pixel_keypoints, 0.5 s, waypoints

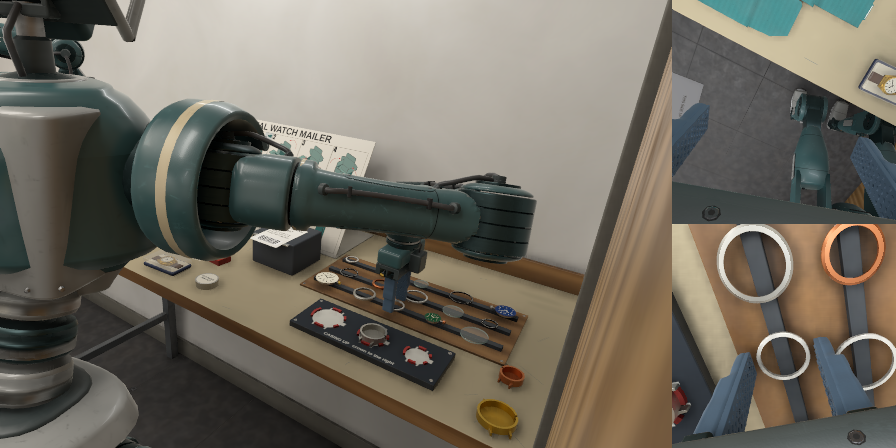R 116 148 897, -7 93 37, 55 -27 79, 46. L -536 -139 963, -7 93 37, 95 18 -27, 110. Base. Camera 486, 7 -93 -37

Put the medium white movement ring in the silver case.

R565529501551620506564604496 L238313500 B500500500
